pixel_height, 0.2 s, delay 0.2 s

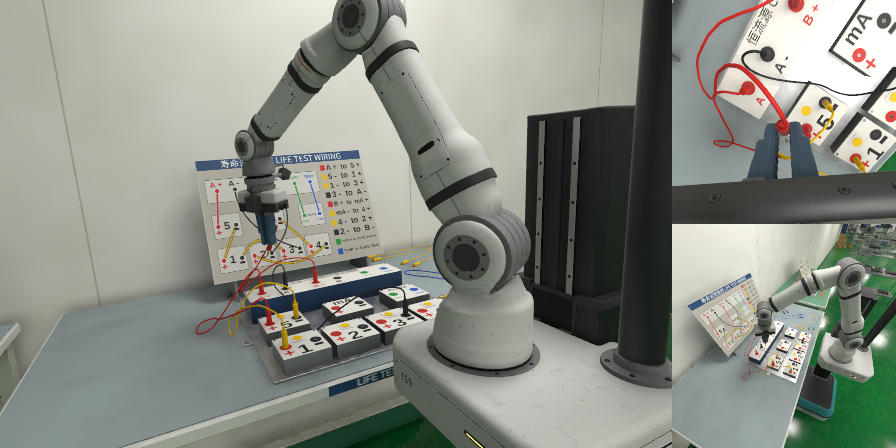R -175 201 918, 3 100 7, 87 1 -48, 10. Base. Camera 421, -1 19 98, 100 7 0

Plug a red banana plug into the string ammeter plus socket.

R314243204538472483490 B500500500
